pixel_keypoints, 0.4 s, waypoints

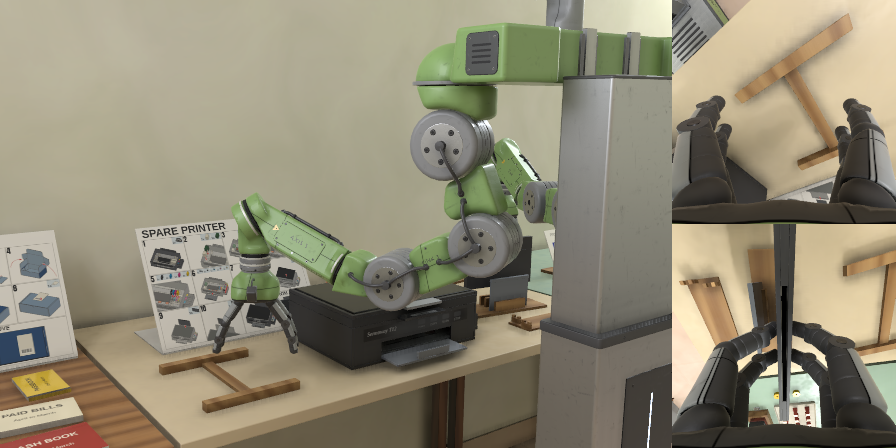R 444 65 1969, -1 98 18, -45 -16 88, 6, tips 19 -10 146, 18 12 146, -18 11 146, -18 -11 145. L -156 235 1416, 0 99 17, -100 0 0, 126, tips 19 74 147, 18 -74 146, -18 -74 147, -18 74 147. Base. Camera 567, 0 -99 -17

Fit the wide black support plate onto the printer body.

R651430486651497487647496484t500532480i500457468m500459469r500540471 L419588500384677500456677500t500500500i500500500m500500500r500500500
